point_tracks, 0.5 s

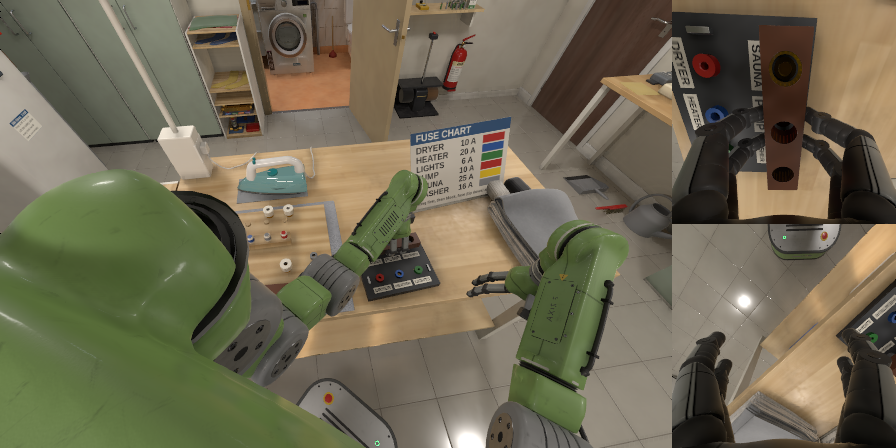R 398 192 621, 0 61 80, -80 -48 37, 126, tips 18 -74 147, 18 74 147, -18 74 147, -18 -74 147. L 177 65 852, 0 61 80, -23 -77 59, 35, tips 19 25 145, 18 -26 146, -18 -26 146, -18 26 146. Base. Head 37 53. Camera 770, 0 -60 -80
0: (534.7, 282.7, 0.526)
1: (537.4, 323.5, 0.594)
2: (473.3, 286.7, 0.648)
3: (0.018, -0.074, 0.147)
4: (0.018, 0.074, 0.147)
5: (-0.018, 0.074, 0.147)
6: (-0.018, -0.074, 0.147)
10: (396.6, 220.2, 0.757)
11: (386.7, 236.1, 0.868)
12: (392.7, 250.1, 0.836)
13: (0.019, 0.025, 0.145)
14: (0.018, -0.026, 0.146)
15: (-0.018, -0.026, 0.146)
16: (-0.018, 0.026, 0.146)
base: (0.000, 0.000, 0.000)
head: (0.648, 0.920)

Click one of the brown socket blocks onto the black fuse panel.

0: (534.3, 282.5, 0.526)
1: (537.1, 323.4, 0.594)
2: (473.0, 286.6, 0.648)
10: (396.7, 220.5, 0.756)
11: (387.9, 238.2, 0.864)
12: (392.2, 248.4, 0.840)
13: (0.018, -0.003, 0.133)
14: (0.018, 0.015, 0.125)
15: (-0.018, 0.015, 0.125)
16: (-0.018, -0.014, 0.126)
head: (0.647, 0.920)
